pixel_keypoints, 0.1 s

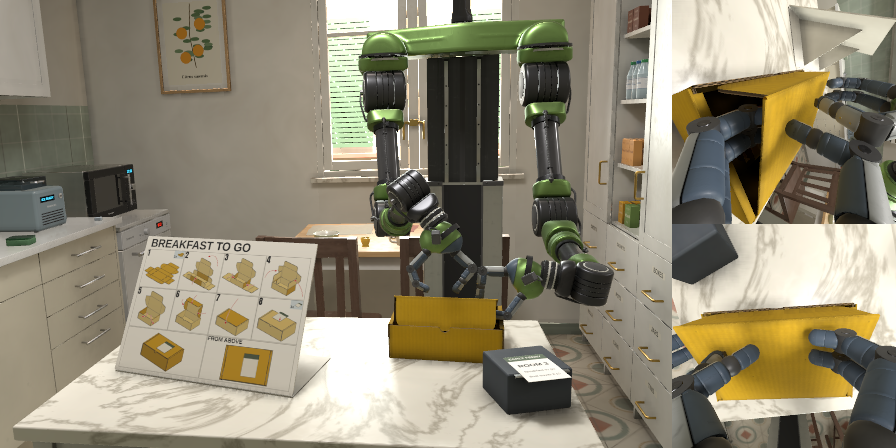R 224 148 1273, -2 99 -11, -98 0 21, 48, tips 0 -33 129, 12 32 130, -12 32 130. L 301 169 1267, -87 48 12, -44 -86 26, 4, tips 0 10 127, 12 -11 130, -12 -12 131. Base. Camera 1381, -4 -98 -18

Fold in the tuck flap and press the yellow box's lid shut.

R600524505614608507585607506t500501501i500501500m500500499 L689577500637612499641623500t500494498i500509493m500506496 B500500500
